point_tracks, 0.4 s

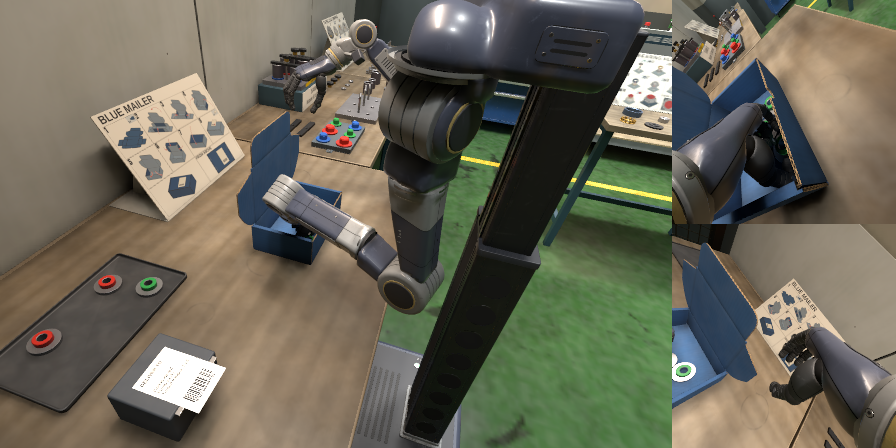R -90 -320 1004, -26 79 55, -94 -8 -33, 42, tips 15 18 124, 21 75 125, 4 76 126, -12 76 122, -28 78 109. L -73 48 958, -8 79 60, -31 56 -77, 30, tips 15 -16 107, 16 -77 108, 6 -43 73, -10 -41 63, -22 -39 58. Base. Camera 1481, 8 -79 -61
0: (312.0, 59.9, 0.938)
1: (313.1, 107.7, 1.014)
2: (290.9, 103.5, 0.994)
3: (0.015, 0.018, 0.124)
4: (0.021, 0.075, 0.125)
5: (0.004, 0.076, 0.126)
6: (-0.012, 0.076, 0.122)
7: (-0.028, 0.078, 0.109)
10: (308.8, 203.3, 0.885)
11: (303.5, 247.2, 0.939)
12: (310.5, 235.8, 0.977)
13: (0.015, -0.016, 0.107)
14: (0.016, -0.077, 0.108)
15: (0.006, -0.043, 0.073)
16: (-0.010, -0.041, 0.063)
17: (-0.022, -0.039, 0.058)
base: (0.000, 0.000, 0.000)

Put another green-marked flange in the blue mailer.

0: (311.9, 59.9, 0.937)
1: (313.0, 107.7, 1.014)
2: (290.8, 103.5, 0.993)
6: (-0.012, 0.075, 0.122)
10: (308.5, 202.6, 0.883)
11: (303.4, 246.7, 0.936)
12: (310.5, 235.1, 0.975)
13: (0.017, -0.013, 0.106)
14: (0.016, -0.077, 0.107)
15: (0.006, -0.044, 0.074)
16: (-0.010, -0.041, 0.065)
17: (-0.022, -0.039, 0.059)
